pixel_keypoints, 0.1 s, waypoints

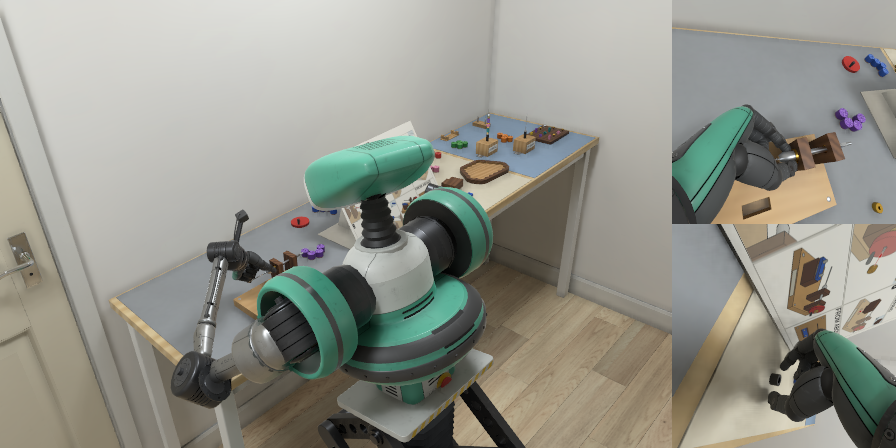R 356 -32 1937, 63 44 64, -50 -41 76, 18, tips 15 23 124, 15 71 125, 6 43 74, -10 40 66, -22 39 59. L -181 122 1613, 75 35 56, 61 -2 -79, 3, tips 15 -34 124, 16 -59 125, 7 -45 63, -10 -43 56, -22 -42 51. Base. Camera 1773, -6 -87 -50

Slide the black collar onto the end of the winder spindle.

R588459501611487502605482499t500505500i500495500m500500500r500500499l501500499 L396544500434566502432565498t502485495i503515495m500500500r500501501l500500500 B500500500
